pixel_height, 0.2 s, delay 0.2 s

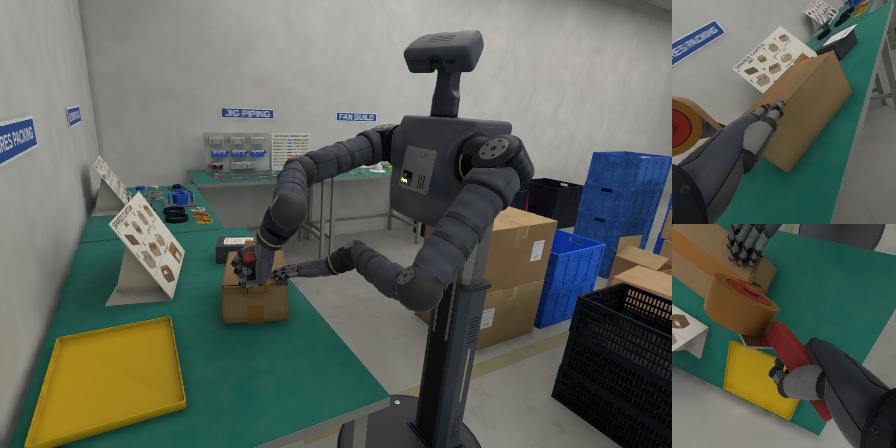R -224 368 769, -92 38 4, 38 89 25, 0, tips 37 63 103, 20 38 75, 5 37 73, -10 38 58, -22 37 55. L -74 545 1030, -29 95 9, 92 30 -24, 30, tips 56 -104 74, 27 -143 97, 4 -154 101, -18 -145 98, -40 -123 85. Base. Camera 625, 1 30 95, 100 -5 0

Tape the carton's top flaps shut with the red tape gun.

R226277240509496501500t496511494i501507477m501504479r500500500l500500500 L302294069499500493485t500500500i499504505m502510511r500507507l500500500 B500500500
